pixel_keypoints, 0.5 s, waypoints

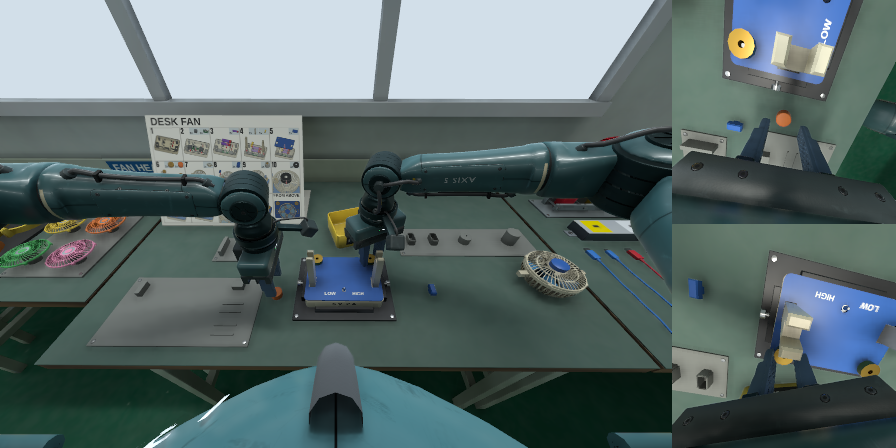R 77 76 505, 0 75 66, -91 28 -32, 23. L -129 117 459, 0 74 67, -1 67 -74, 39. Base. Head 0 42. Camera 448, 0 -74 -67

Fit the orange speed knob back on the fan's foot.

R539487500540554471527542532 L424523501 B500500500 E500500
